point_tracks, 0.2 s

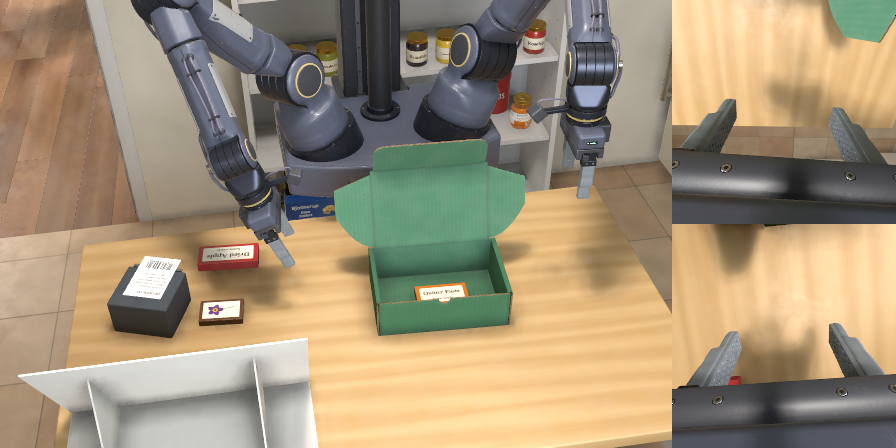R -93 40 1714, 41 70 58, 6 62 -79, 83. L 430 -87 1608, 5 78 62, -6 -62 78, 88. Base. Camera 1218, -5 -78 -62
0: (257.6, 199.0, 1.644)
1: (286.0, 227.4, 1.755)
2: (286.8, 261.7, 1.674)
10: (583.0, 117.4, 1.534)
11: (566.8, 157.4, 1.651)
12: (582.9, 192.4, 1.566)
base: (0.000, 0.000, 0.000)

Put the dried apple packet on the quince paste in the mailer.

0: (233.3, 194.7, 1.674)
1: (260.9, 222.8, 1.786)
2: (260.6, 257.4, 1.703)
10: (582.9, 117.2, 1.534)
11: (566.9, 157.3, 1.651)
12: (583.0, 192.3, 1.566)
